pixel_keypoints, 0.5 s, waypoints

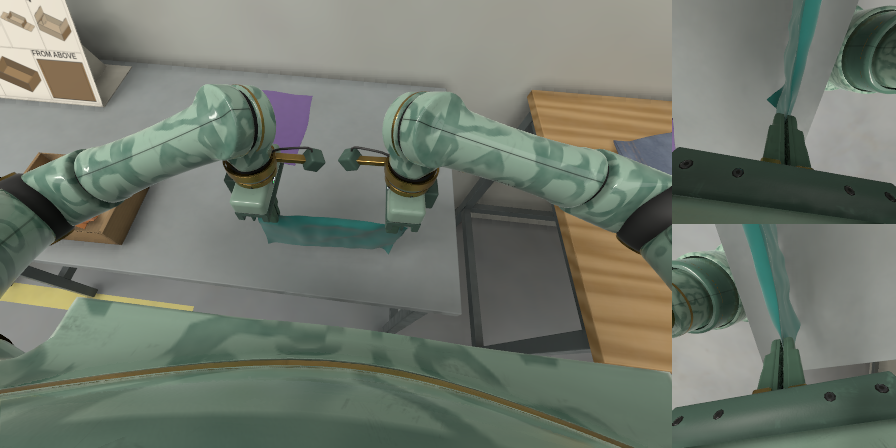R 99 1 504, 0 52 86, 10 -85 51, 2. L -113 -18 512, 1 47 88, -11 88 -47, 2. Base. Head 7 63. Camera 1399, 0 -45 -89

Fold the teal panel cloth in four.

R564463448550529466550516461 L405447453425512467427499462
